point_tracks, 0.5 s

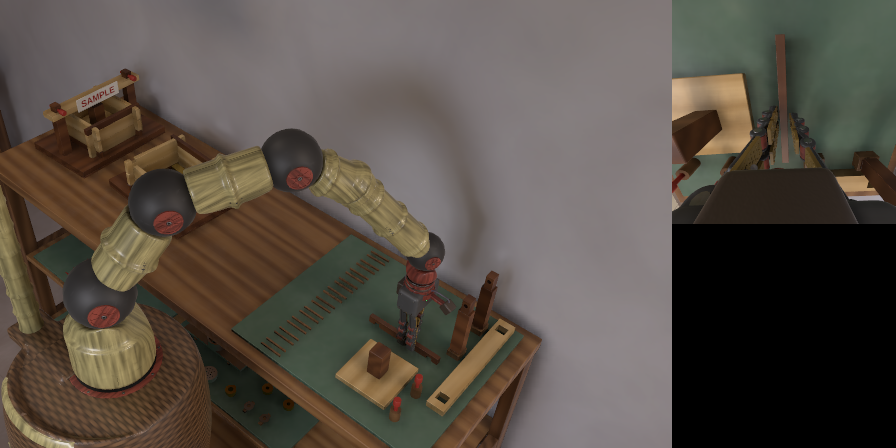R 175 265 1721, -5 75 66, 64 -49 60, 18. Base. Camera 2161, 5 -75 -66
0: (415.4, 301.1, 1.641)
1: (404.6, 340.7, 1.709)
2: (414.0, 331.2, 1.732)
base: (0.000, 0.000, 0.000)

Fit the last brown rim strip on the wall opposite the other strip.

0: (415.3, 301.4, 1.642)
1: (405.9, 339.5, 1.713)
2: (412.7, 332.8, 1.729)
